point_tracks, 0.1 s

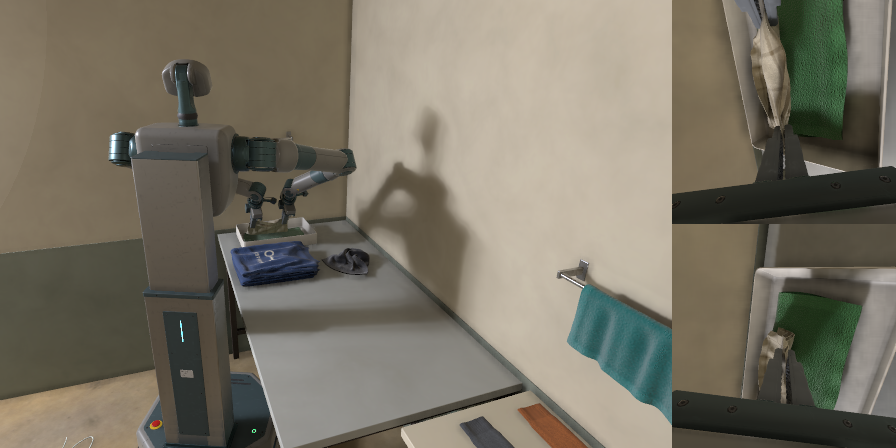R -268 -16 2263, -23 59 78, 30 80 -52, 7. L -419 3 2206, -23 59 78, 30 80 -52, 4. Base. Camera 900, 2 -93 -36
0: (286.2, 205.4, 2.169)
1: (282.3, 217.7, 2.270)
2: (283.5, 221.9, 2.256)
10: (253.6, 209.0, 2.113)
11: (252.1, 225.6, 2.200)
12: (251.1, 221.8, 2.212)
base: (0.000, 0.000, 0.000)

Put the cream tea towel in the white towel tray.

0: (286.5, 206.8, 2.168)
1: (282.6, 219.1, 2.268)
2: (283.7, 222.9, 2.255)
10: (253.7, 210.3, 2.111)
11: (252.2, 226.5, 2.199)
12: (251.3, 223.2, 2.210)
